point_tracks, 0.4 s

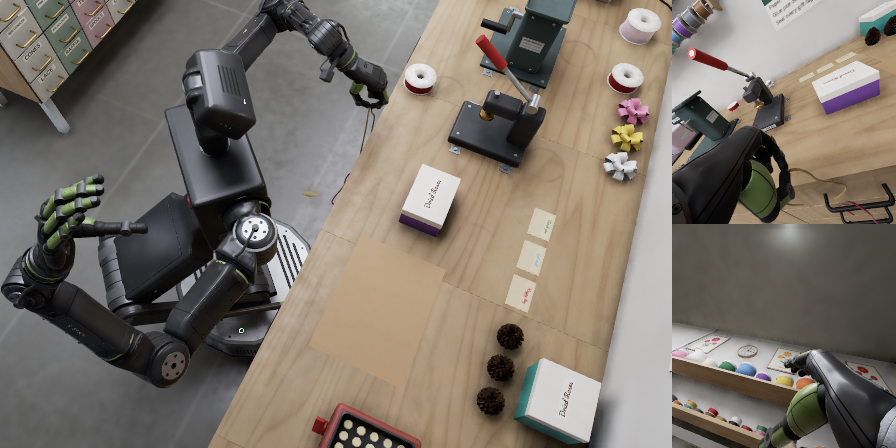R -293 -21 705, 97 -24 -5, -16 -48 -86, 96, tips 15 -12 123, 21 106 124, 4 106 125, -13 107 122, -28 104 102. L 92 -299 1350, 9 58 81, -98 -9 16, 0, tips 18 -37 106, 20 -50 107, 7 -45 65, -10 -43 57, -22 -41 52. Camera 2062, 4 -44 -90
0: (33.2, 228.3, 0.711)
1: (138.2, 227.7, 0.755)
2: (93.2, 184.0, 0.655)
3: (0.015, -0.012, 0.123)
4: (0.021, 0.106, 0.124)
5: (0.004, 0.106, 0.125)
6: (-0.013, 0.107, 0.122)
7: (-0.028, 0.104, 0.102)
10: (369.1, 68.9, 1.252)
11: (366.7, 106.7, 1.351)
12: (374.4, 107.1, 1.348)
13: (0.018, -0.037, 0.106)
14: (0.020, -0.050, 0.107)
15: (0.007, -0.045, 0.065)
16: (-0.010, -0.043, 0.057)
17: (-0.022, -0.041, 0.052)

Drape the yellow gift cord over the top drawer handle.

0: (33.2, 228.4, 0.711)
1: (138.2, 227.8, 0.755)
2: (93.2, 184.1, 0.655)
10: (369.4, 73.4, 1.265)
11: (367.1, 110.5, 1.364)
12: (374.7, 110.9, 1.361)
13: (0.018, -0.041, 0.104)
14: (0.020, -0.047, 0.105)
15: (0.007, -0.044, 0.065)
16: (-0.010, -0.042, 0.057)
17: (-0.021, -0.041, 0.052)
